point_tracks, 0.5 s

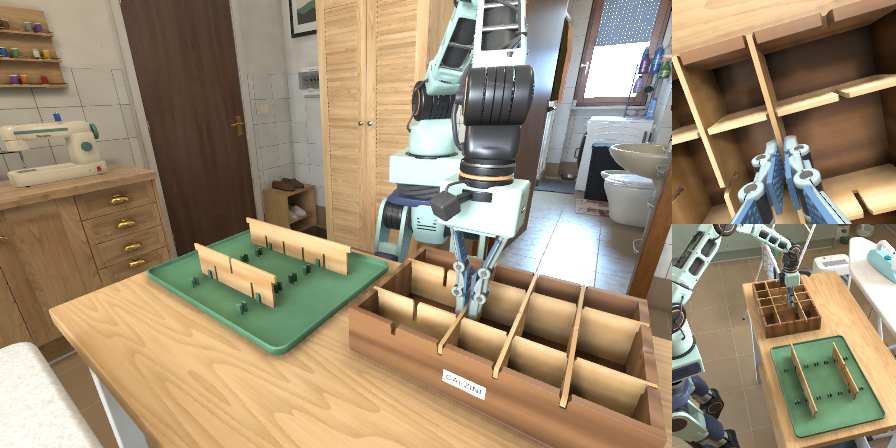R 194 115 487, 3 93 36, -79 -20 58, 4. Base. Camera 364, -4 -93 -36
0: (478.2, 224.8, 0.444)
1: (476.6, 304.3, 0.480)
2: (460.0, 298.9, 0.494)
base: (0.000, 0.000, 0.000)

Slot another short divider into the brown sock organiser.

0: (477.9, 226.3, 0.445)
1: (485.2, 308.3, 0.474)
2: (451.8, 297.4, 0.501)
